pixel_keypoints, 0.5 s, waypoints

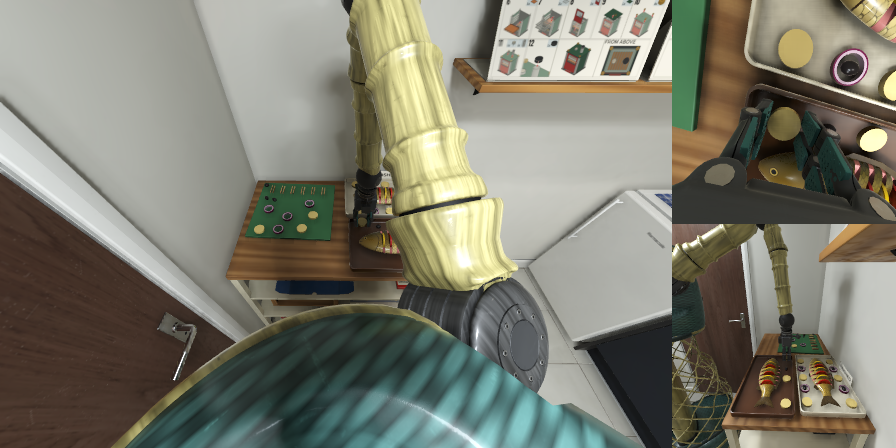R 110 -17 963, 0 63 78, 100 1 0, 40. Base. Head -40 51. Camera 789, 0 -64 -77

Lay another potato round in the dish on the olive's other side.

R528463502519492502530492502 B500500500
